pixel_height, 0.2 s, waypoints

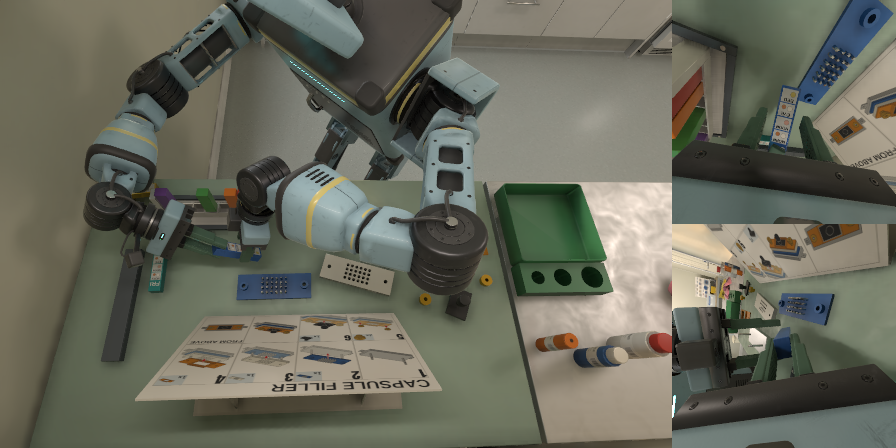R -205 689 248, 84 52 -17, -54 73 -42, 19. L -156 703 258, -31 92 -22, 22 -16 -96, 46. Base. Camera 799, 5 91 41, 100 -6 0

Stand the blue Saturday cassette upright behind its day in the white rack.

R200248122494494507495 L245240116
